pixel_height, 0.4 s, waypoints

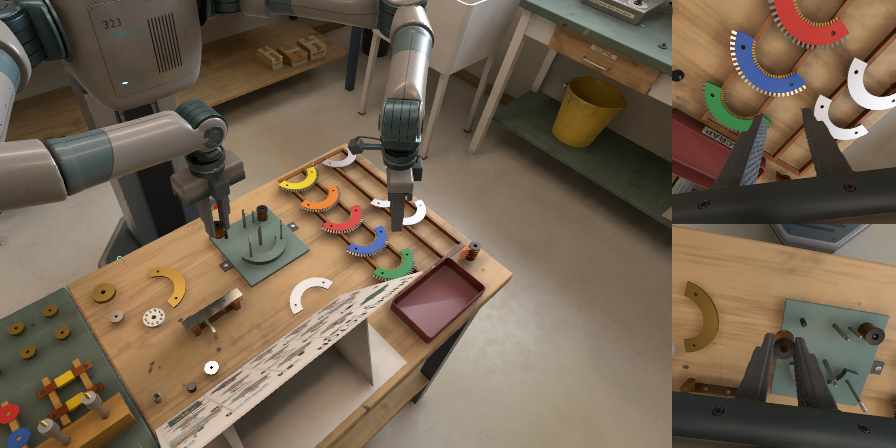R -186 738 610, 0 100 -1, 74 0 68, 23. L 197 729 659, 15 99 0, 3 0 100, 44. Base. Camera 821, 7 76 65, 100 -9 0

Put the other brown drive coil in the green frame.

R223218071501500500492 L459228090499504489500 B500500500
